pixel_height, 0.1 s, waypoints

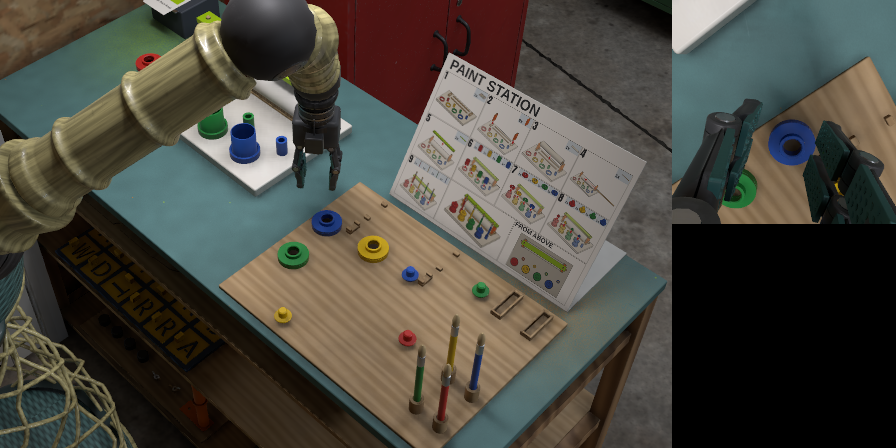R -35 1297 1327, 0 100 0, 100 0 -10, 46. Base. Camera 1407, 0 73 68, 100 0 0

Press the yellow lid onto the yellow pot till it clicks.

R345196101500500500500 B500500500
